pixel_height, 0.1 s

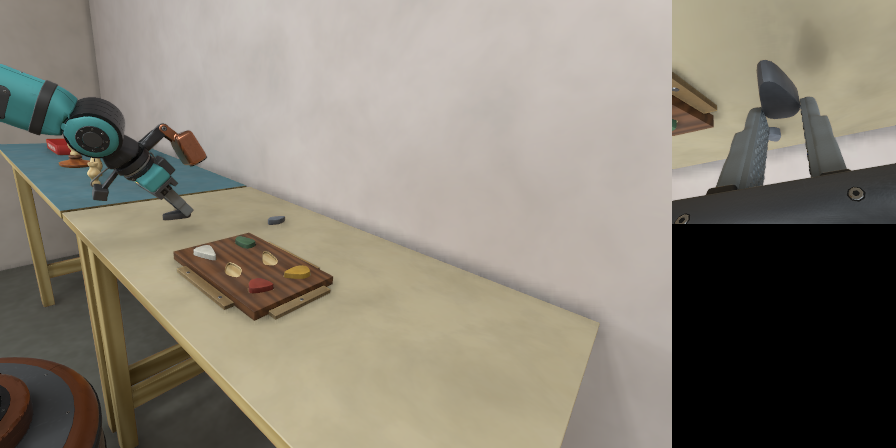R -315 261 743, 44 76 48, -73 -1 68, 25. Camera 327, 3 34 94, 100 -9 0

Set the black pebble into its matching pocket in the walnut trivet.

R190209065500523500498
